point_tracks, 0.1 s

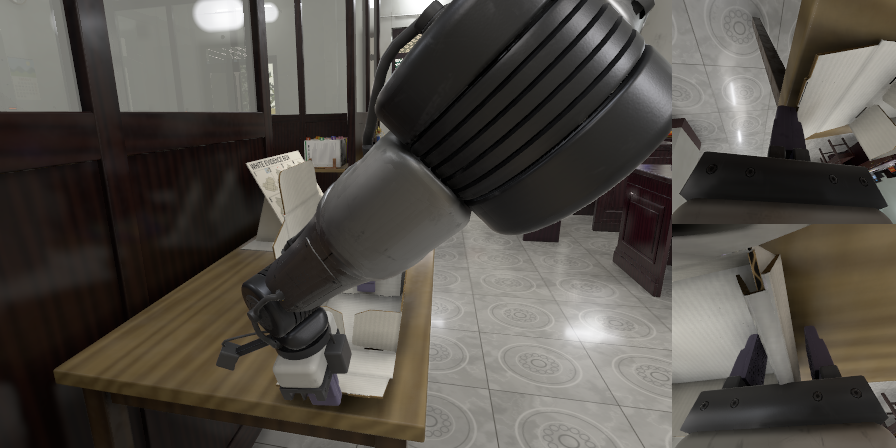R 72 128 924, 2 97 25, 21 -25 95, 47. L -14 223 541, 24 85 47, 21 -52 83, 0. Base. Camera 1172, -3 -97 -26
0: (366.7, 228.4, 0.894)
1: (364.9, 285.9, 0.892)
2: (368.9, 274.5, 0.956)
10: (298.1, 326.2, 0.484)
11: (325.9, 386.2, 0.549)
12: (322.4, 399.4, 0.533)
base: (0.000, 0.000, 0.000)

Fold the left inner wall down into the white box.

0: (367.6, 230.6, 0.895)
1: (365.6, 288.1, 0.894)
2: (369.5, 276.4, 0.957)
10: (298.6, 320.5, 0.481)
11: (331.6, 359.0, 0.572)
12: (320.7, 399.8, 0.527)
